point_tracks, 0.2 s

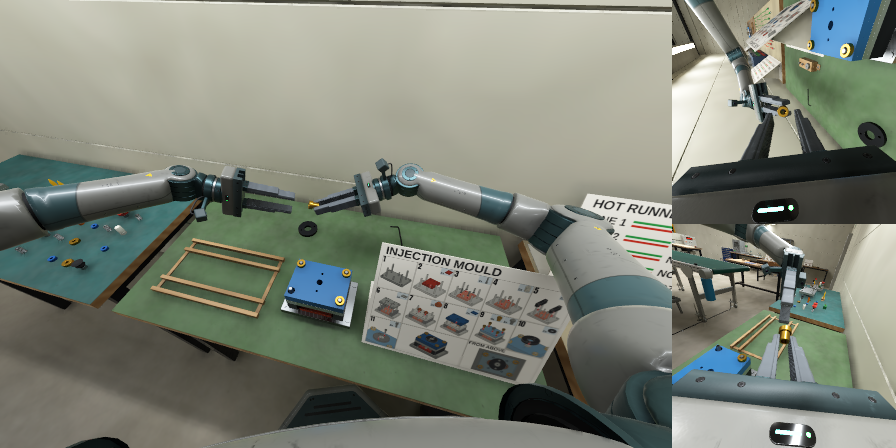R -49 -49 643, -95 26 16, -9 -74 67, 17. L -130 -58 616, 95 16 28, -31 66 69, 39. Base. Camera 1542, 0 -67 -74
0: (358.4, 194.2, 0.623)
1: (318.2, 210.6, 0.631)
2: (317.7, 201.7, 0.655)
10: (241.4, 193.4, 0.583)
11: (286.1, 209.3, 0.636)
12: (289.7, 193.8, 0.596)
base: (0.000, 0.000, 0.000)

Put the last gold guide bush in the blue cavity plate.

0: (358.7, 194.2, 0.624)
1: (318.4, 208.5, 0.637)
2: (318.1, 203.7, 0.650)
10: (251.0, 194.8, 0.589)
11: (294.6, 209.7, 0.643)
12: (298.5, 194.4, 0.603)
